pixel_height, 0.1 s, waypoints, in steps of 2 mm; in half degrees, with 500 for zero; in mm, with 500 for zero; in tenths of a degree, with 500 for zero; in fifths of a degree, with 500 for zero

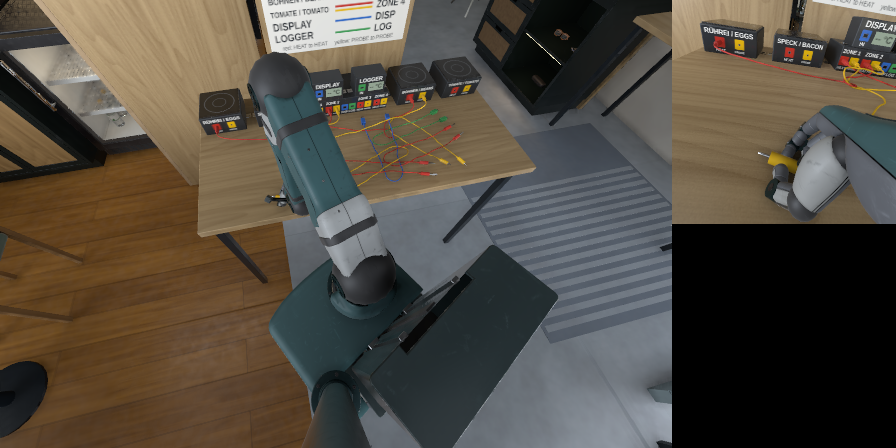R -207 784 521, -53 85 5, 10 0 100, 1, tips 19 35 105, 19 57 106, 7 44 65. Base. Head -41 62. Camera 1579, 0 88 47, 100 0 0

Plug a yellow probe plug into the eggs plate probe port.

R279198397499500499499t501516492i503486492m500501498 B500500500 E500500
